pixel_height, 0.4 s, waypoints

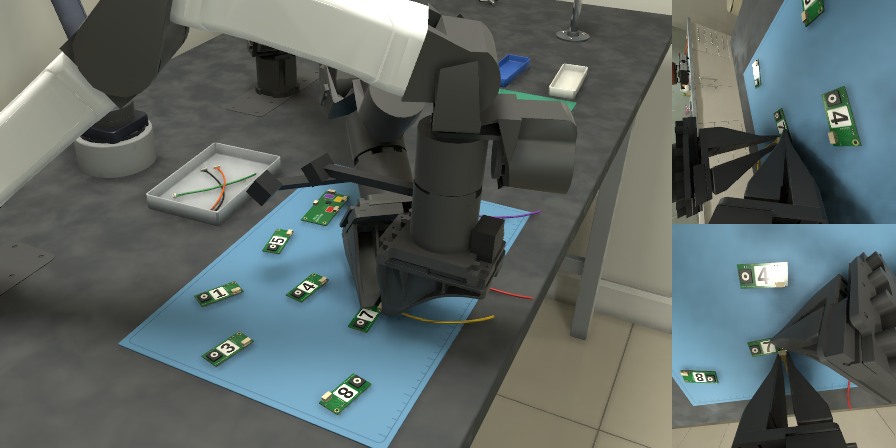R 49 455 576, -1 100 0, 45 0 90, 8. L 25 457 588, 16 61 -78, -21 79 57, 0. Camera 468, 0 54 84, 100 1 0

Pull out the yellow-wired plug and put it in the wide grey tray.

R429306014496493483492 L365295011500500500500
